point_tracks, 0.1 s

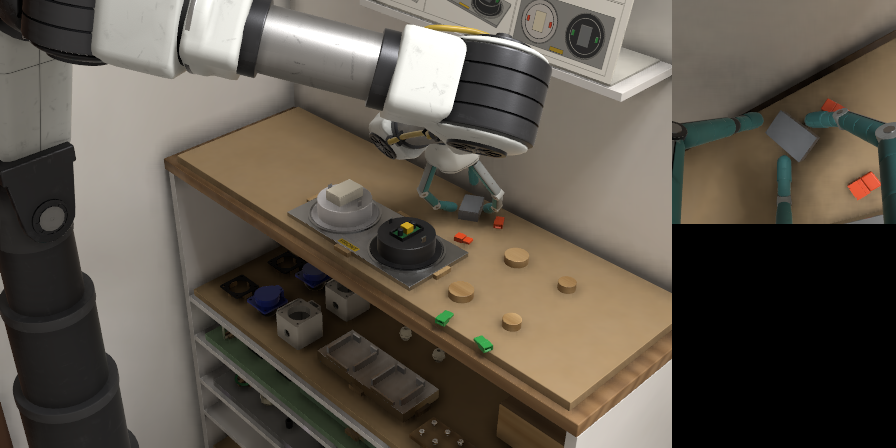R 211 -42 1491, 28 45 85, -19 89 -41, 49, tips 0 -31 200, 27 15 199, -26 15 199. Base. Camera 1688, -2 -84 -55
0: (456.6, 157.5, 1.389)
1: (472.9, 177.2, 1.505)
2: (467.0, 215.8, 1.477)
3: (0.000, -0.031, 0.200)
4: (0.027, 0.015, 0.199)
5: (-0.026, 0.015, 0.199)
base: (0.000, 0.000, 0.000)

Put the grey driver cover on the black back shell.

0: (456.6, 161.1, 1.392)
1: (472.9, 180.5, 1.507)
2: (467.0, 219.2, 1.480)
4: (0.026, 0.015, 0.200)
5: (-0.026, 0.015, 0.200)
